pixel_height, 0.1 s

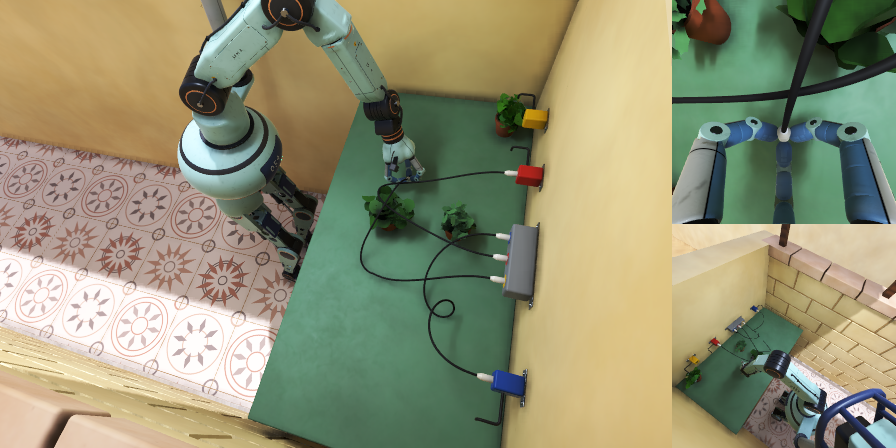R 71 998 678, 26 91 -32, -74 40 54, 13, tips 0 -15 133, 12 7 132, -12 7 132. Base. Camera 1043, -13 87 48, 99 15 0

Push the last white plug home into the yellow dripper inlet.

R408177052500500500487t500503498i496496498m504497497 B500500500
